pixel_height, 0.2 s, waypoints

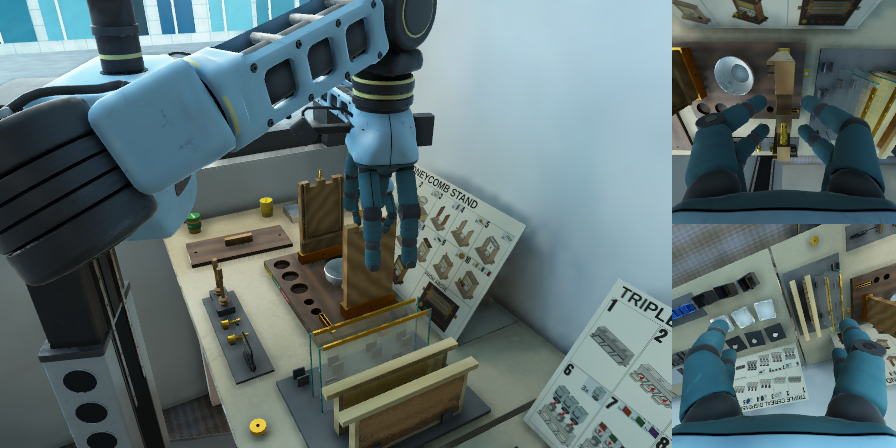R 45 250 457, 0 100 0, -15 0 99, 112, tips 19 -66 131, 19 66 131, -19 66 131, -19 -66 131. L 73 470 863, 0 100 0, 45 0 -89, 35, tips 19 25 131, 19 -25 131, -19 -25 131, -19 25 131. Base. Camera 717, 0 48 88, 100 0 0

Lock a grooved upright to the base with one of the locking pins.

R376224467500500500500 L367200301500512500500i500499500m500500500r500500500
